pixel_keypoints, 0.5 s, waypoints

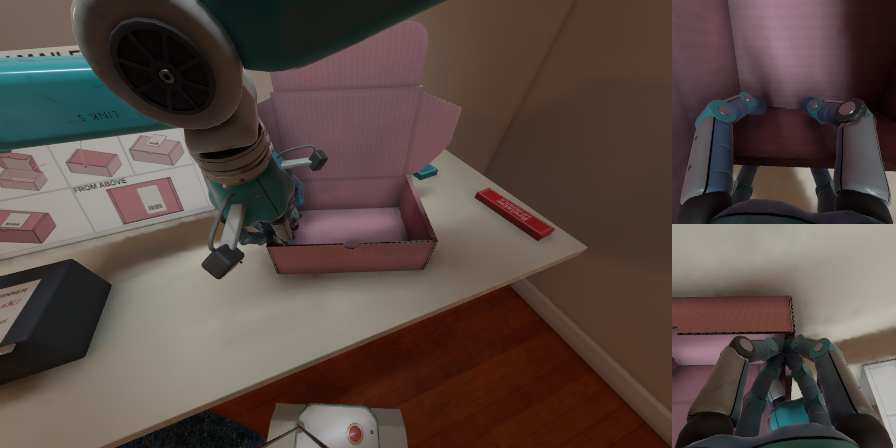R -85 11 308, 1 53 85, -71 -59 38, 3, tips 0 -8 122, 5 0 120, 0 8 122, -7 0 123. L -96 -13 406, 14 64 75, 71 46 -53, 47, tips 0 30 123, 30 0 123, 0 -30 123, -30 0 123. Base. Head 2 46. Camera 314, -3 -69 -72

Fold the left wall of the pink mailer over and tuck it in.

R409425534445522524436510519t500502498i500500501m500497499r506500497 L418401499459499495435474503t500500500i500500500m500500500r500500500 B500500500
